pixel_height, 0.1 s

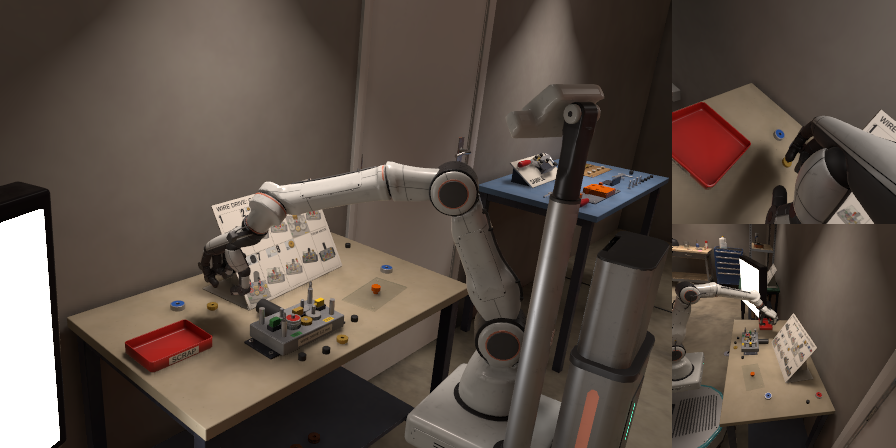R -239 694 1380, 1 100 -1, -81 2 59, 28, tips 23 32 154, 23 100 156, 9 62 105, -14 57 94, -30 55 85. Base. Camera 794, 2 34 94, 100 -6 0

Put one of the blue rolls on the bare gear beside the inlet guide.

R207287096501511502499i500501500m500500500r500500500l500500500 B500500500
